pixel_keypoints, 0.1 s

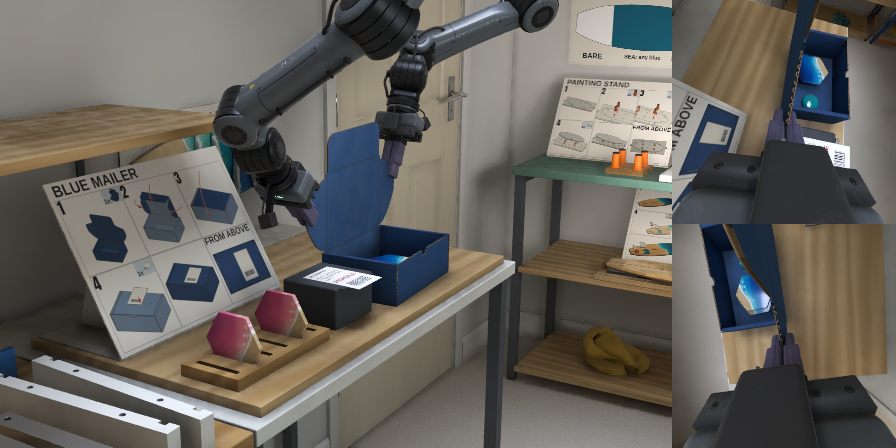R 112 -110 1930, -20 97 -13, -88 -12 47, 6. L -50 -13 1664, 35 51 79, 87 13 -48, 6. Base. Camera 589, -1 -97 -25

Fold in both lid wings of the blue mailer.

R568339497559421499550420498 L454435496480489500470487497
